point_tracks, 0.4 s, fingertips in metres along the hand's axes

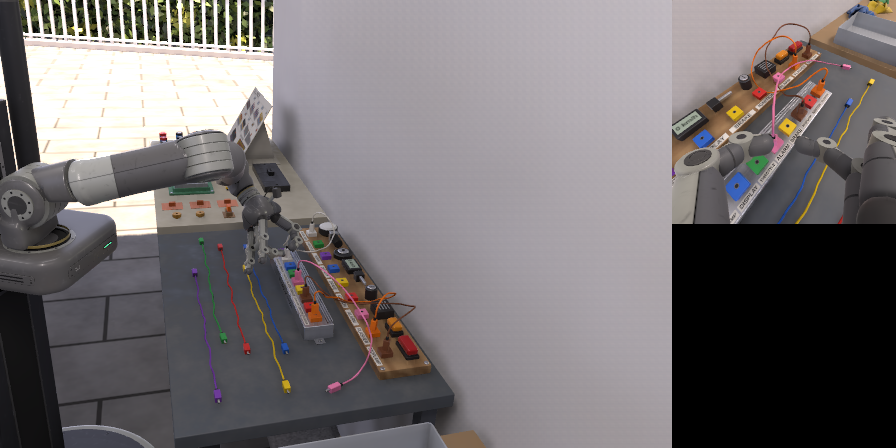R -128 76 1652, 58 80 -16, -60 29 -75, 24, tips 0 -25 158, 30 117 163, 0 23 160, -30 123 158. Base. Camera 863, 6 -92 -39
0: (262.2, 215.7, 1.671)
1: (292.7, 248.7, 1.668)
2: (281.8, 254.0, 1.635)
3 thumb: (0.000, -0.025, 0.158)
4 index: (0.030, 0.117, 0.163)
5 middle: (0.000, 0.023, 0.160)
6 ring: (-0.030, 0.123, 0.158)
base: (0.000, 0.000, 0.000)

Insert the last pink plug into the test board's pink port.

0: (274.0, 211.8, 1.564)
1: (299.5, 250.9, 1.593)
2: (290.2, 257.1, 1.557)
3 thumb: (0.000, -0.024, 0.158)
4 index: (0.030, 0.121, 0.160)
6 ring: (-0.030, 0.125, 0.157)
